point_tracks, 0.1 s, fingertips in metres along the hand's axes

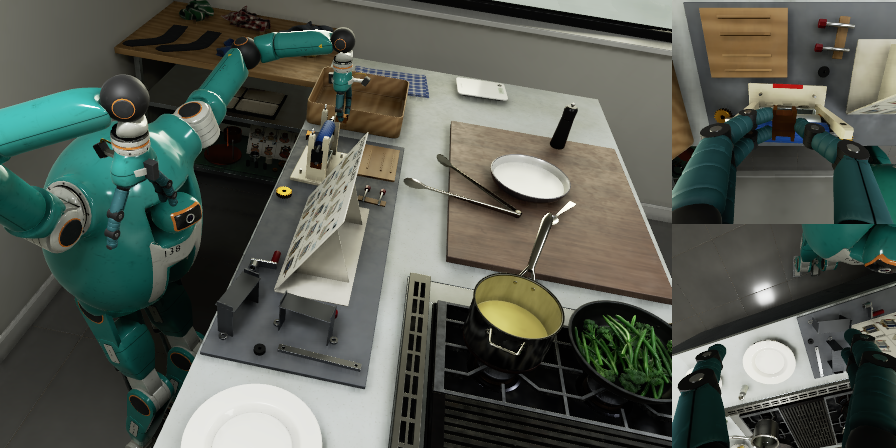R -348 -11 1040, -10 78 62, 43 -53 73, 126, tips 0 -75 146, 12 74 147, -12 74 147. L 19 -342 1813, 0 79 61, -23 59 -77, 20, tips 0 19 145, 12 -18 146, -12 -18 146. Base. Camera 1078, 10 -78 -62
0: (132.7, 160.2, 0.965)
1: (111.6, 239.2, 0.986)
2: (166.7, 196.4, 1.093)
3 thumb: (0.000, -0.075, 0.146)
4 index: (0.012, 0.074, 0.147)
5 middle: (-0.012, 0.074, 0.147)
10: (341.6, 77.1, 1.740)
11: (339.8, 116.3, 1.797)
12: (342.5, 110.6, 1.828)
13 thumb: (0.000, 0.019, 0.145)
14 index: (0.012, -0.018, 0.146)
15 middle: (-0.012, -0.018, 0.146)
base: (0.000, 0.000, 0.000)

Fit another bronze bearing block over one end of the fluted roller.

0: (132.8, 160.3, 0.965)
1: (111.7, 239.3, 0.986)
2: (166.8, 196.5, 1.093)
10: (336.5, 65.8, 1.768)
11: (335.3, 103.6, 1.832)
12: (337.0, 100.1, 1.852)
13 thumb: (0.000, 0.001, 0.138)
14 index: (0.012, -0.005, 0.142)
15 middle: (-0.012, -0.006, 0.142)
